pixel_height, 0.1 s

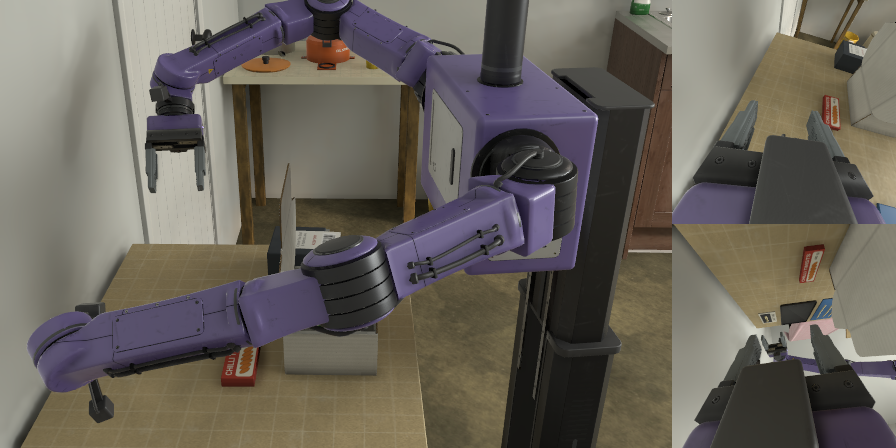R -282 545 1222, 7 71 -70, 100 0 10, 72. L -329 630 900, -9 47 88, 99 0 10, 72. Base. Camera 816, 0 46 89, 100 0 0

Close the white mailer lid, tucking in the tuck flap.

R176183271500500500500 L106329186 B495500498
